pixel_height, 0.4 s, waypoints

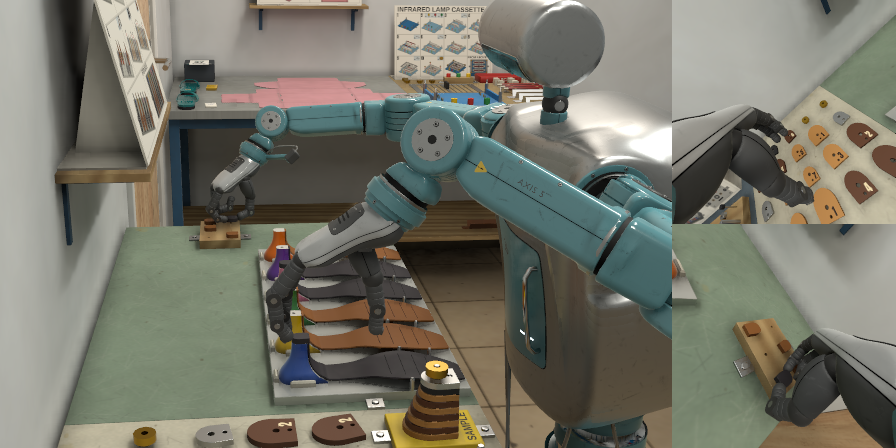R -206 583 1715, 0 100 0, -85 0 -52, 11, tips 17 28 106, 18 65 107, 6 43 71. L 1 395 836, 0 100 0, 99 0 12, 80, tips 15 1 125, 24 -94 125, 7 -94 125. Base. Camera 602, 1 32 95, 100 -2 0

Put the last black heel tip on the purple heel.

R230194079500500500489t500503498i500497499m500500496 L330323207500500500499t500500500i500500500m500500500 B500500500
